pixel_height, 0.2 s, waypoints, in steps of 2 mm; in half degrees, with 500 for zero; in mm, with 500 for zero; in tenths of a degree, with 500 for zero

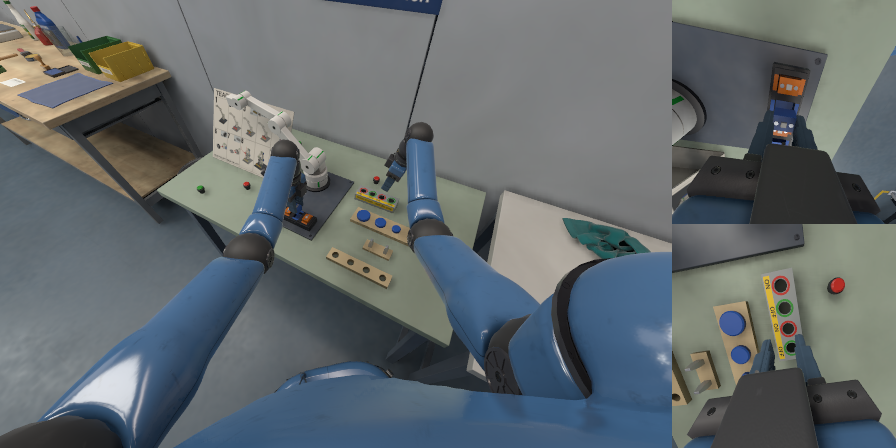R 192 611 647, -23 97 12, 47 0 88, 31. L -142 637 563, 0 100 0, -49 0 -87, 29. Base. Camera 1507, 0 80 60, 100 0 0

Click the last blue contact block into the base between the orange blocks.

R387183448 L296208428500499500471 B500500500
